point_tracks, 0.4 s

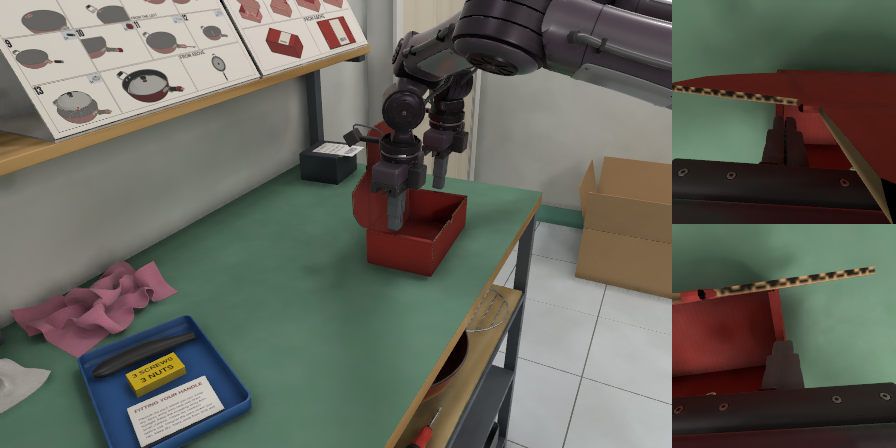R 214 -87 1097, -1 88 48, 52 -41 75, 0. L 105 -4 939, -1 88 47, 52 -40 75, 1. Base. Camera 512, -5 -89 -44
0: (444.1, 125.5, 1.039)
1: (436.0, 182.9, 1.090)
2: (439.6, 179.6, 1.105)
10: (398.4, 157.2, 0.882)
11: (396.6, 218.3, 0.946)
12: (391.6, 223.0, 0.931)
base: (0.000, 0.000, 0.000)

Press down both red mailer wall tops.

0: (443.9, 125.5, 1.039)
1: (435.6, 183.1, 1.088)
2: (439.5, 179.5, 1.105)
10: (398.0, 157.4, 0.880)
11: (396.9, 218.0, 0.947)
12: (390.7, 223.7, 0.928)
